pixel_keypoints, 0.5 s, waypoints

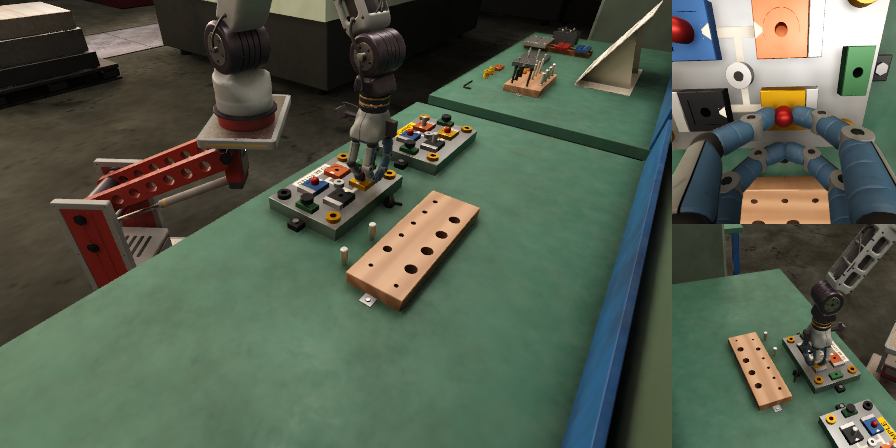R 73 -108 866, -1 80 60, 61 -47 64, 11, tips 18 -13 146, 18 14 146, -18 5 142, -18 -4 142. Base. Camera 503, 2 -79 -61

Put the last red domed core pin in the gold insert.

R536351504529431508535426500t500521490i501468482m500478487r500522487 B500500500
